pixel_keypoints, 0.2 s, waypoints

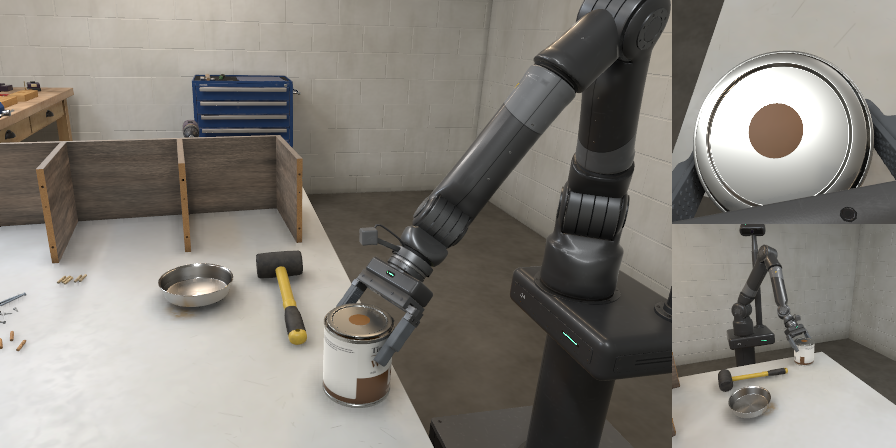R 35 174 819, -59 80 -12, -57 -30 77, 110. Camera 535, 3 -94 -35

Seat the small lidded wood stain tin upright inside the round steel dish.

R565575499547700499497642499
